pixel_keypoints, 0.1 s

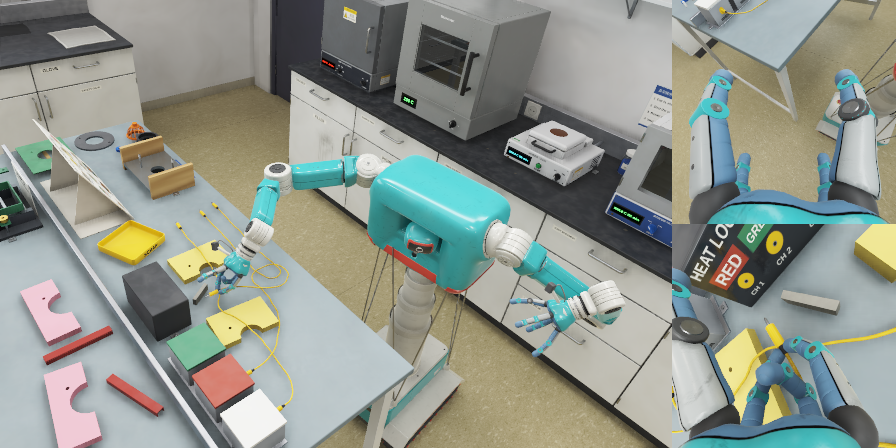R -355 200 1589, -57 82 8, 50 26 83, 67, tips 0 -98 105, 8 0 124, 0 -17 79, -7 0 124. L 505 275 1386, -83 42 37, -25 -87 42, 126, tips 0 73 123, 73 0 123, 0 -73 123, -73 0 123. Base. Camera 1214, 8 -78 -61

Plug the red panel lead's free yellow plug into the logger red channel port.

R396554491365599491384605491i486500491m500500500r516500490 L731628500 B500500500
